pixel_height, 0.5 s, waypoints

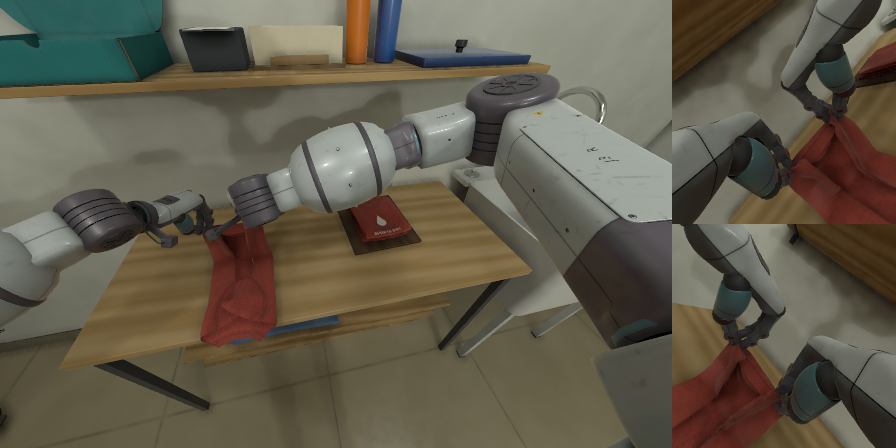R -240 432 482, -5 95 31, -55 -28 78, 0, tips 20 45 154, 29 62 155, 6 62 153. L -374 434 455, -9 95 31, -19 29 -94, 0, tips 23 -52 151, 32 -69 155, 6 -66 153. Base. Camera 594, 0 68 73, 100 0 0

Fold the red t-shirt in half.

R250228177500500500500t506531488i498479491m500494497 L195235177500500500500t502479491i498519492m500506497 B500500500
